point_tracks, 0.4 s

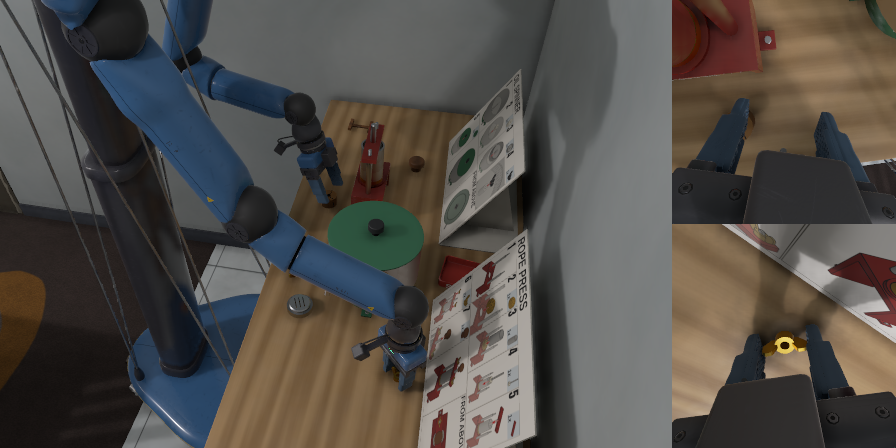R 125 304 1201, 0 71 71, 53 60 -60, 41. L -15 -85 1466, 30 78 55, -47 63 -62, 64. Base. Camera 1083, 0 -70 -71
0: (401.6, 339.6, 1.117)
1: (387.9, 362.2, 1.220)
2: (405.9, 384.8, 1.183)
10: (313.0, 147.2, 1.400)
11: (320.5, 198.7, 1.440)
12: (336.7, 178.7, 1.492)
base: (0.000, 0.000, 0.000)

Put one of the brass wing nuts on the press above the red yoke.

0: (401.5, 339.3, 1.116)
1: (393.9, 369.4, 1.207)
2: (399.9, 376.9, 1.195)
10: (312.9, 147.2, 1.399)
11: (320.5, 198.7, 1.439)
12: (336.6, 178.7, 1.492)
